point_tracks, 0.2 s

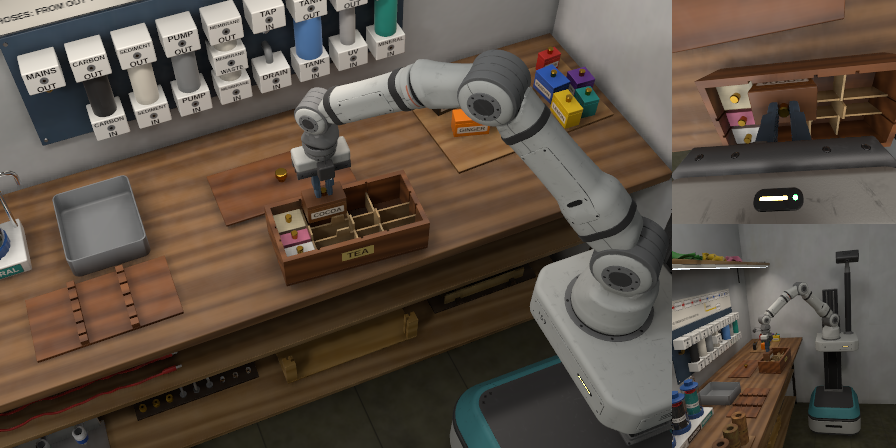R -26 -71 1758, 4 63 78, 96 -25 16, 14. Base. Camera 1463, -3 -62 -78
0: (319.3, 148.6, 1.665)
1: (314.5, 190.6, 1.755)
2: (330.1, 186.7, 1.761)
base: (0.000, 0.000, 0.000)

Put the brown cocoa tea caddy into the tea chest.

0: (319.5, 152.6, 1.674)
1: (316.4, 193.8, 1.765)
2: (328.6, 190.7, 1.769)
